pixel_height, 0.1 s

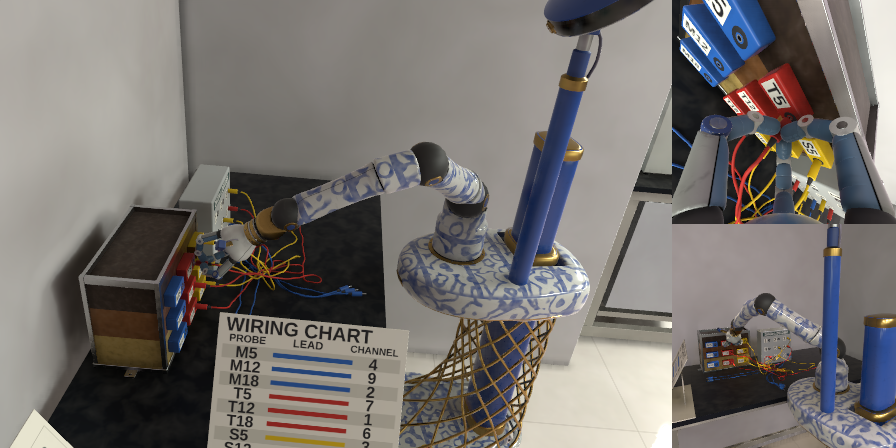R -260 803 1156, -80 60 3, -26 -41 87, 6, tips 0 -13 132, 4 3 127, -13 7 132. Base. Camera 990, 4 50 86, 100 -7 0

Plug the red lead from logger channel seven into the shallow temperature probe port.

R199261188500500501494t500508494i500500501m510493492 B500500500
